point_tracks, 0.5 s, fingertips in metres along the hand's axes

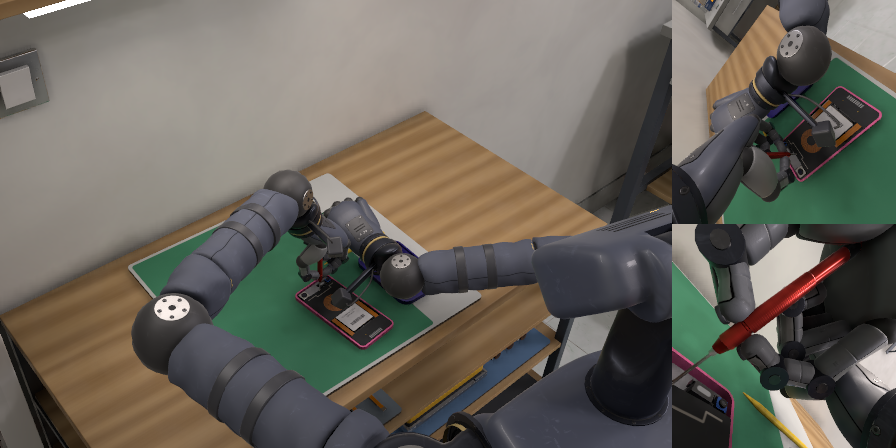R -10 1 1453, -27 -1 96, -50 -85 -15, 0, tips 35 65 102, 21 42 64, 5 40 64, -10 38 59, -22 38 55. L -31 90 1340, -25 76 60, -75 24 -62, 0, tips 18 -36 106, 19 -57 108, 6 -45 63, -10 -43 56, -22 -42 51. Base. Camera 1796, 2 -75 -66
0: (348.2, 224.3, 1.337)
1: (332.1, 228.4, 1.454)
2: (326.5, 219.0, 1.451)
3 thumb: (0.035, 0.065, 0.102)
4 index: (0.021, 0.042, 0.064)
5 middle: (0.005, 0.040, 0.064)
6 ring: (-0.010, 0.038, 0.059)
7 little: (-0.022, 0.038, 0.055)
10: (334.1, 222.0, 1.268)
11: (311.6, 278.2, 1.334)
12: (320.8, 274.8, 1.346)
13 thumb: (0.018, -0.036, 0.106)
14 index: (0.019, -0.057, 0.108)
15 middle: (0.006, -0.045, 0.063)
16 ring: (-0.010, -0.043, 0.056)
17 little: (-0.022, -0.042, 0.051)
base: (0.000, 0.000, 0.000)

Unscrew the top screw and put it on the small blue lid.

0: (348.2, 224.1, 1.338)
1: (332.0, 228.2, 1.455)
2: (326.5, 218.9, 1.452)
3 thumb: (0.034, 0.065, 0.102)
4 index: (0.021, 0.042, 0.065)
7 little: (-0.022, 0.037, 0.055)
10: (331.2, 220.5, 1.274)
11: (312.2, 280.8, 1.333)
12: (318.8, 275.7, 1.348)
13 thumb: (0.018, -0.044, 0.102)
14 index: (0.020, -0.051, 0.105)
